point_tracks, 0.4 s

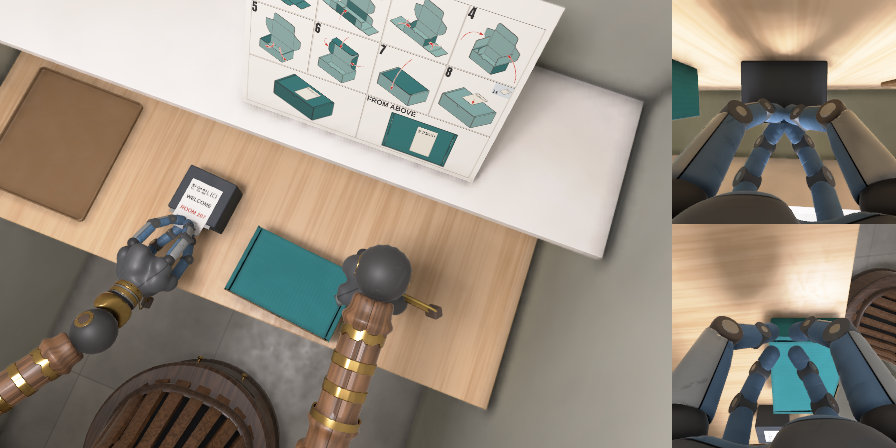R 68 133 977, 0 22 97, -95 32 -7, 23, tips 0 -22 178, 22 0 179, 0 21 178, -21 0 178. L -335 7 1080, 38 -67 64, -78 14 61, 5, tips 0 12 177, 12 0 177, -2 -13 177, -14 -1 178. Base. Camera 1134, 0 -22 -97
0: (373.6, 283.8, 0.860)
1: (379.4, 286.5, 0.978)
2: (358.8, 293.6, 0.975)
3: (0.000, -0.022, 0.178)
4: (0.022, 0.000, 0.179)
5: (0.000, 0.021, 0.178)
6: (-0.021, 0.000, 0.178)
10: (148.4, 266.0, 1.004)
11: (179.1, 227.0, 1.088)
12: (185.9, 225.5, 1.072)
13: (0.000, 0.012, 0.177)
14: (0.012, 0.000, 0.177)
15: (-0.002, -0.013, 0.177)
16: (-0.014, -0.001, 0.178)
base: (0.000, 0.000, 0.000)

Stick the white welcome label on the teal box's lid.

0: (373.6, 283.7, 0.860)
1: (379.5, 286.4, 0.978)
2: (358.6, 293.6, 0.975)
3: (0.000, -0.022, 0.179)
4: (0.021, 0.000, 0.179)
5: (0.000, 0.022, 0.179)
6: (-0.022, 0.000, 0.179)
10: (148.3, 266.6, 1.005)
11: (179.7, 227.6, 1.088)
12: (185.0, 226.4, 1.075)
13: (0.000, 0.007, 0.175)
14: (0.004, 0.000, 0.172)
15: (0.000, -0.005, 0.172)
16: (-0.003, 0.000, 0.172)
